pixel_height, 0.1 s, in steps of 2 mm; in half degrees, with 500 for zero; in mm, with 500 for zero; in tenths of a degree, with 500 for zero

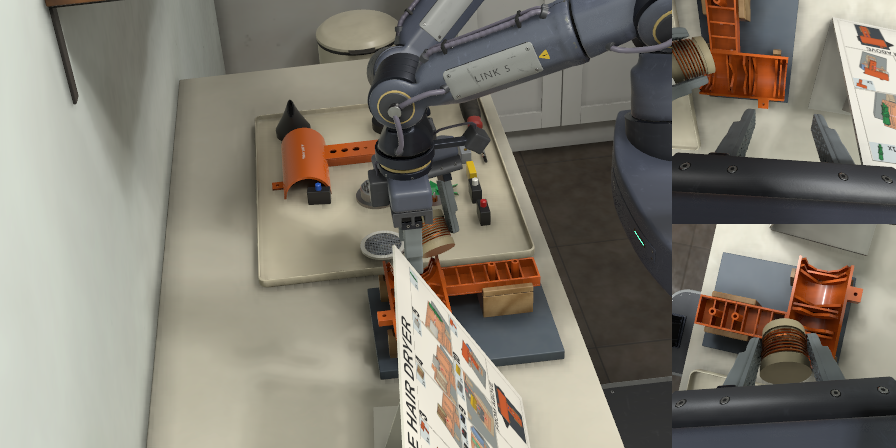R 53 916 1252, 17 89 -42, -93 1 -36, 49. L 19 843 1119, 0 100 0, 7 0 -100, 60. Base. Camera 1810, -5 58 81, 100 9 0

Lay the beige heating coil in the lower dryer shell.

R429238447484507495494 L410247484
